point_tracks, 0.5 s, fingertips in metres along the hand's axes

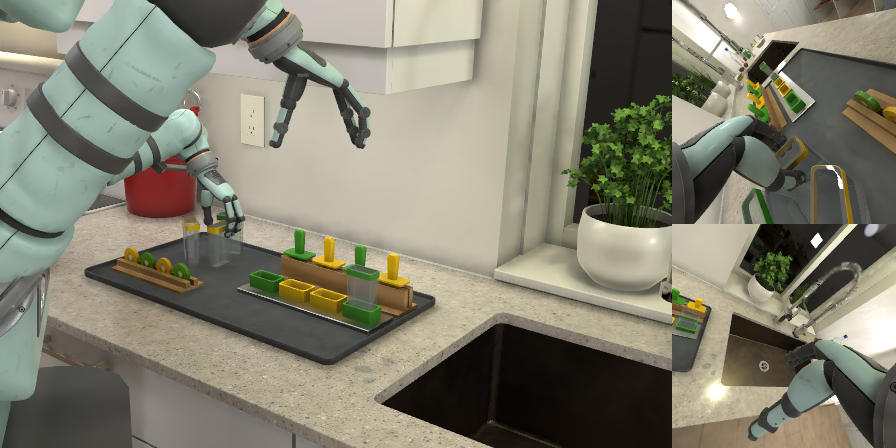R -22 -101 977, -3 95 30, 97 -5 25, 81, tips 13 -10 103, 18 89 104, 3 90 105. L -224 10 1598, -3 96 29, -85 -18 49, 31, tips 13 -17 105, 18 -60 105, 3 -61 105. Base. Camera 563, 2 -96 -29
0: (318.5, 34.2, 0.941)
1: (274.8, 138.8, 0.964)
2: (357.2, 136.6, 0.990)
3 thumb: (0.013, -0.010, 0.103)
4 index: (0.018, 0.089, 0.104)
5 middle: (0.003, 0.090, 0.105)
10: (218.4, 167.9, 1.563)
11: (209.3, 225.8, 1.611)
12: (229.7, 230.5, 1.586)
13 thumb: (0.013, -0.017, 0.105)
14 index: (0.018, -0.060, 0.105)
15 middle: (0.003, -0.061, 0.105)
base: (0.000, 0.000, 0.000)

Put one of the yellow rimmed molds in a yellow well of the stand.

0: (318.7, 34.3, 0.941)
1: (274.8, 138.9, 0.964)
2: (357.3, 136.7, 0.989)
10: (218.4, 174.0, 1.566)
11: (213.9, 232.8, 1.608)
12: (224.8, 235.3, 1.595)
13 thumb: (0.013, -0.022, 0.105)
14 index: (0.018, -0.054, 0.106)
15 middle: (0.003, -0.056, 0.105)
